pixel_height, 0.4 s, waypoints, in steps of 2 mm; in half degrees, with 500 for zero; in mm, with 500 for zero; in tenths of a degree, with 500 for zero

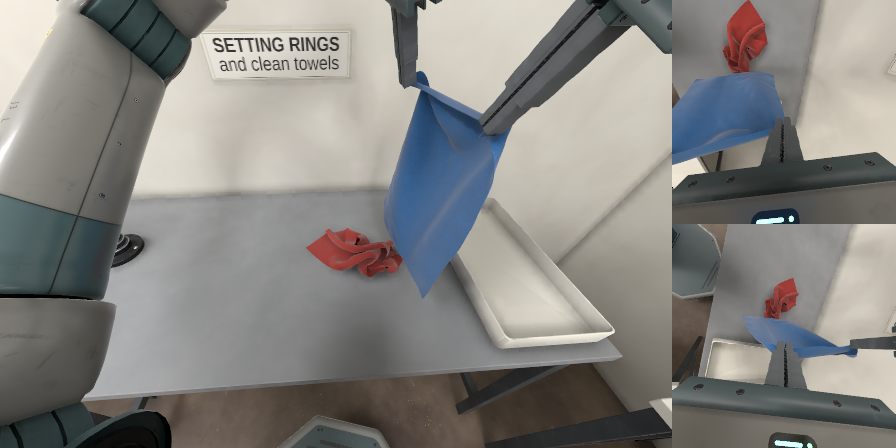R 188 99 283, -12 89 44, -22 -45 86, 2. L 130 98 496, 30 90 32, -28 -23 93, 2. Base. Camera 1351, 0 68 73, 100 0 0

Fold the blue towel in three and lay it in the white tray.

R497119626500500500498 L406076626501499500498 B553402451
